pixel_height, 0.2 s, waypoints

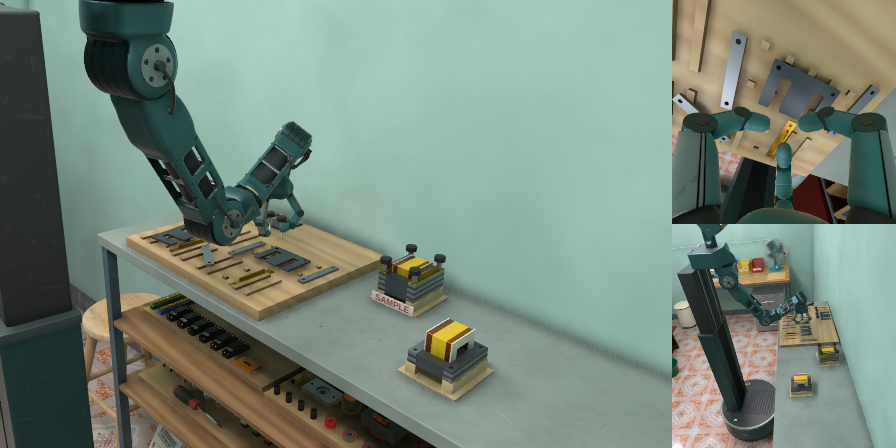R -122 562 1373, 0 100 -1, 70 -1 -72, 36, tips 0 -26 137, 23 13 136, -22 13 137. Base. Camera 665, 2 36 93, 100 -5 0

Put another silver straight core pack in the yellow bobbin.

R257232085501489501501i500500501m500500500 B500500500
